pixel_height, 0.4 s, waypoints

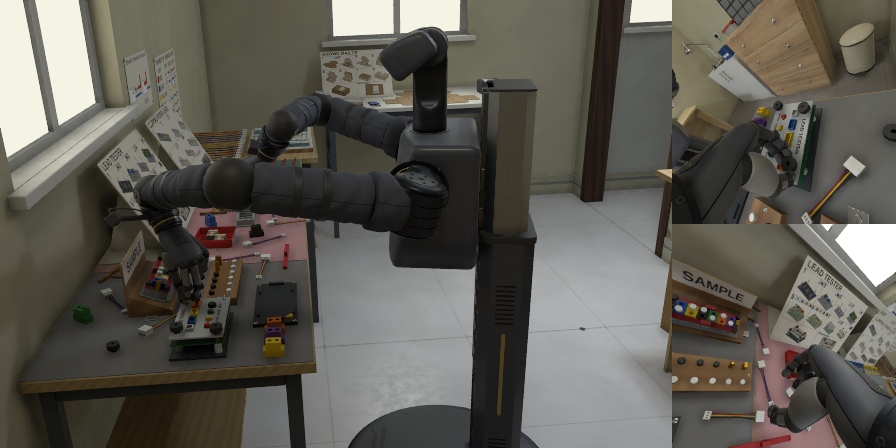R -234 496 1488, 0 100 0, -91 0 41, 29, tips 15 16 124, 15 78 126, 6 43 74, -10 40 66, -22 39 60. L -332 588 1199, 0 100 1, -70 -1 72, 16, tips 14 -31 124, 23 -64 125, 6 -61 124, -10 -43 56, -22 -41 51. Base. Camera 659, -1 35 94, 100 4 0

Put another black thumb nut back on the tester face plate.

R246204163500500500499t500500500i501500499m500500499r500500500l500500500 L184294071499603501485t502489496i499505499m500503499r500500500l500500500 B500500500
